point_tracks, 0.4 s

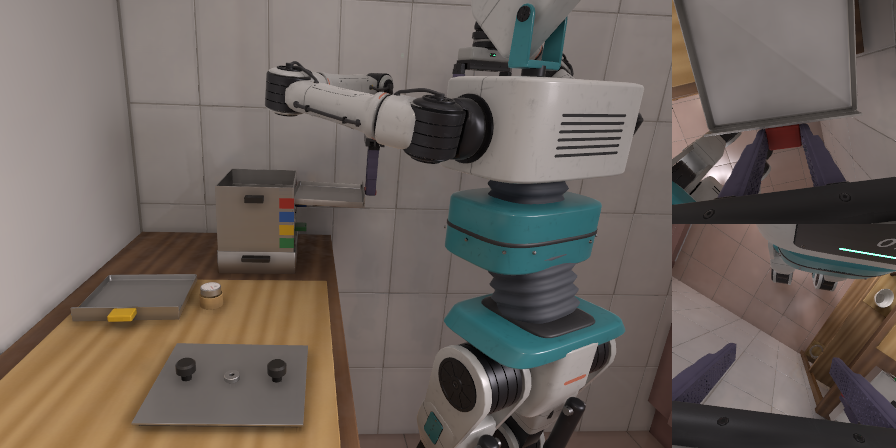R 345 -252 1068, -4 95 30, -89 10 -45, 128. L 91 -94 1151, -5 95 31, 3 -31 95, 43. Base. Camera 460, 4 -95 -30
0: (482.2, 68.7, 1.032)
1: (497.2, 120.5, 1.101)
2: (452.2, 120.5, 1.035)
10: (372.7, 141.8, 1.114)
11: (368.8, 184.9, 1.181)
12: (369.9, 190.3, 1.121)
base: (0.000, 0.000, 0.000)

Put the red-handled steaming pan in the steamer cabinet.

0: (482.5, 68.8, 1.032)
1: (497.4, 120.6, 1.101)
2: (452.5, 120.6, 1.035)
10: (358.0, 141.1, 1.122)
11: (353.8, 184.3, 1.184)
12: (355.4, 188.8, 1.133)
